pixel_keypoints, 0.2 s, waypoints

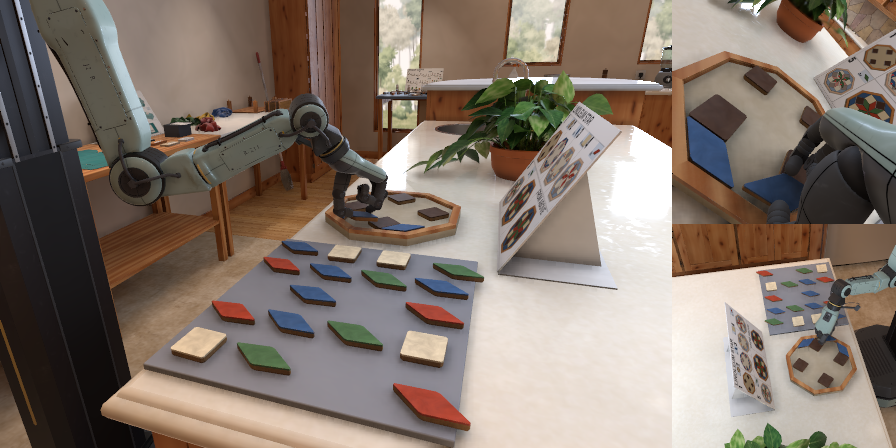R 55 -18 988, 2 94 35, 90 -17 40, 19, tips 23 30 129, 23 81 131, 8 54 75, -13 51 67. Base. Camera 1297, -3 -93 -36

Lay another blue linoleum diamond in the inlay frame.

R523412502519492505528489499t500505498i501494498m500499501r500500500 B500500500
